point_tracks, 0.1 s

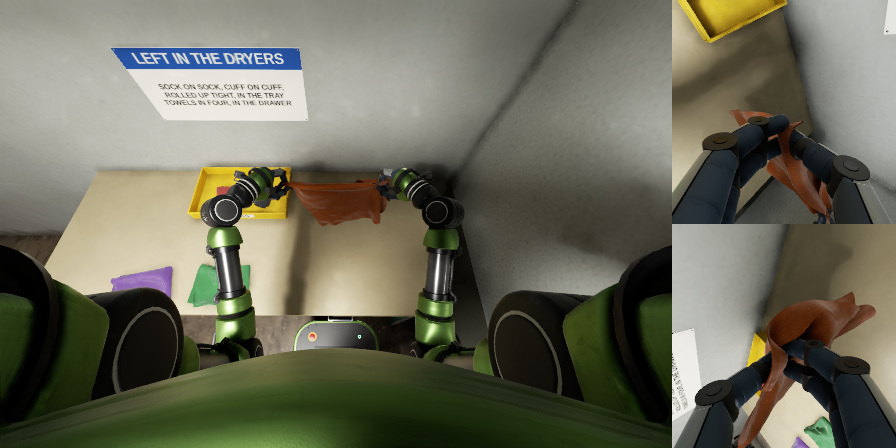R 144 -120 747, -33 -15 93, 39 88 28, 0, tips 0 -8 147, 12 8 148, -12 6 148. L -159 -122 748, 34 -14 93, 40 -87 -28, 0, tips 0 4 145, 12 -4 147, -12 -4 147. Base. Head 0 63. Camera 1784, 0 -45 -89
0: (405.4, 183.7, 0.635)
1: (380.7, 180.7, 0.744)
2: (383.0, 186.7, 0.749)
3: (0.000, -0.008, 0.147)
4: (0.012, 0.008, 0.148)
5: (-0.012, 0.006, 0.148)
10: (258.3, 183.0, 0.636)
11: (284.3, 180.4, 0.745)
12: (282.0, 186.3, 0.751)
13: (0.000, 0.004, 0.145)
14: (0.012, -0.004, 0.147)
15: (-0.012, -0.004, 0.147)
base: (0.000, 0.000, 0.000)
head: (0.000, 1.100)

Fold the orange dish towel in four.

0: (408.8, 183.8, 0.635)
1: (383.7, 180.8, 0.744)
2: (385.9, 186.8, 0.749)
3: (0.000, -0.001, 0.144)
4: (0.012, 0.002, 0.146)
5: (-0.012, 0.000, 0.145)
10: (258.3, 183.0, 0.636)
11: (284.2, 180.4, 0.745)
12: (282.0, 186.4, 0.750)
13: (0.000, -0.020, 0.131)
14: (0.012, 0.015, 0.137)
15: (-0.012, 0.016, 0.136)
head: (0.001, 1.099)
